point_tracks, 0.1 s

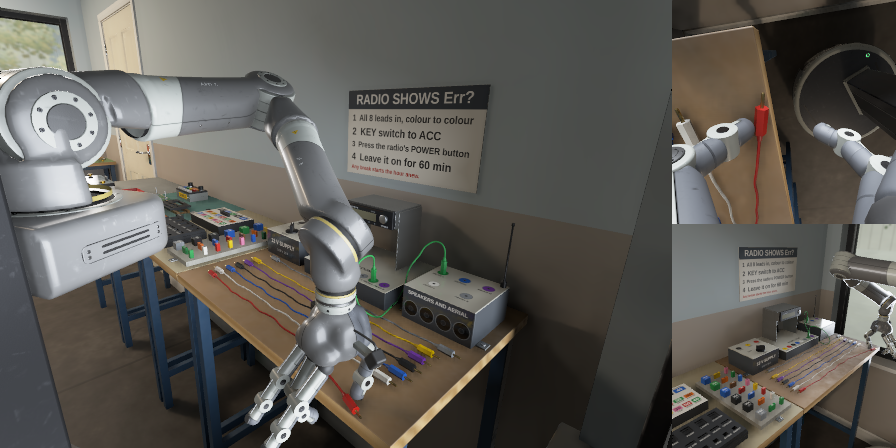R -2 285 584, 0 96 29, -84 16 -52, 64, tips 0 -44 169, 30 125 157, 0 43 172, -30 125 157. Base. Camera 1323, 1 -96 -29
0: (334.3, 336.0, 0.549)
1: (355.2, 390.3, 0.606)
2: (311.3, 411.5, 0.562)
3: (0.000, -0.044, 0.169)
4: (0.030, 0.125, 0.157)
5: (0.000, 0.043, 0.172)
6: (-0.030, 0.125, 0.157)
base: (0.000, 0.000, 0.000)

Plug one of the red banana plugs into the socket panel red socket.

0: (336.6, 334.9, 0.550)
1: (357.0, 389.3, 0.607)
2: (313.4, 410.4, 0.563)
3: (0.000, -0.044, 0.170)
4: (0.030, 0.124, 0.157)
5: (0.000, 0.044, 0.173)
